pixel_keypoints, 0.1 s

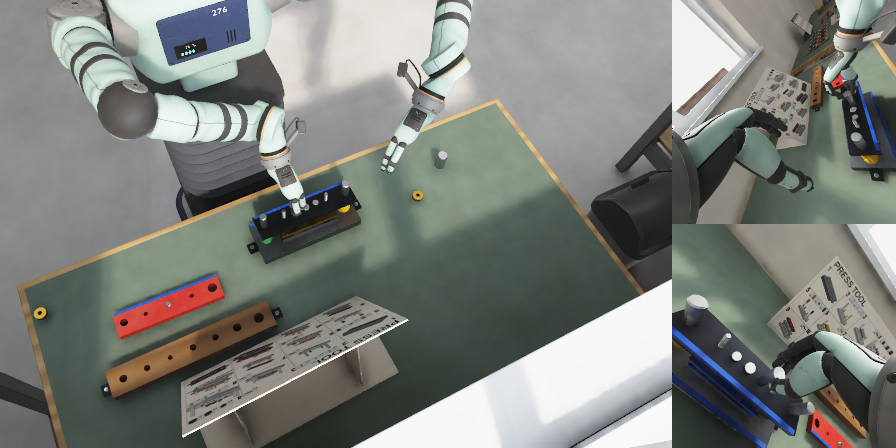R -93 -46 1238, -4 44 90, 44 81 -38, 13, tips 12 26 104, 21 51 105, 5 53 106. L 121 -141 1155, -17 54 83, 45 -70 55, 69, tips 13 2 105, 20 -80 105, 5 -81 105. Base. Camera 1229, 4 -45 -89

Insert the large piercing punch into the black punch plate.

R455425511455464506459475510t502510497i499494498m500496499 L574335500566377499550416502t500501500i500499500m500500500 B500500500
